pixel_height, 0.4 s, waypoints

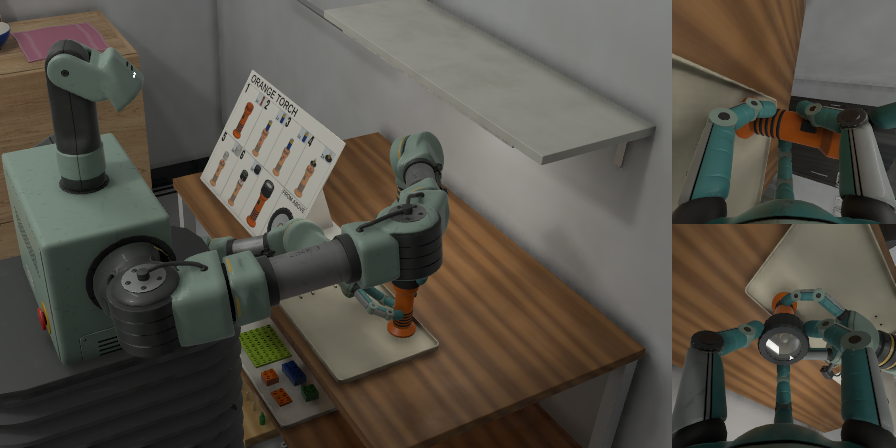R 164 930 1265, 1 100 0, -69 0 73, 52, tips 0 -34 146, 29 16 146, -30 17 146. L 166 1022 1277, 85 30 -44, 46 -83 32, 36, tips 0 24 145, 19 -8 144, -29 -15 146. Base. Camera 1079, 2 55 83, 100 -3 0

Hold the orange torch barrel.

R406268149500570500503t500498500i502501500m498501500 L402303056500500501486t499494498i492492499m520512491 B501500499
